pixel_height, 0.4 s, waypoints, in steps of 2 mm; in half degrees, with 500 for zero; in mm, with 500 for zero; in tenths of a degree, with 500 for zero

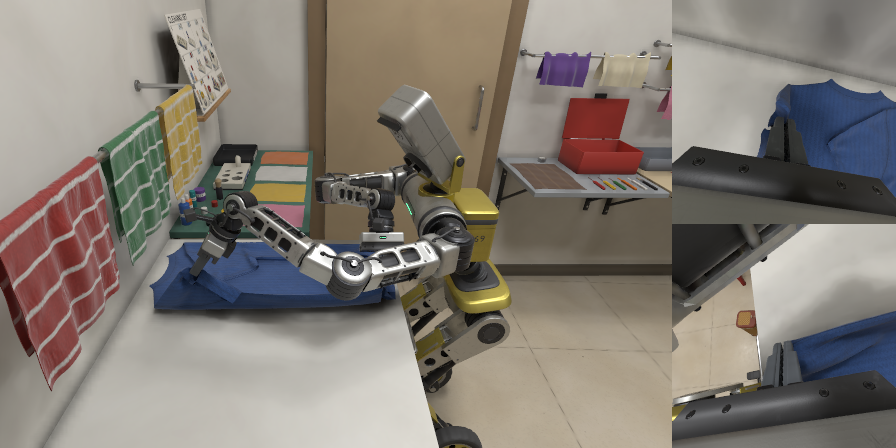R 133 655 908, 2 79 -61, -100 0 -4, 2. L -327 604 869, -58 82 -4, -4 3 100, 3. Base. Camera 1526, 1 48 88, 100 -2 0

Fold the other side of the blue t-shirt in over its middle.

R380271438498500500498 L200254465502500497498 B500500500
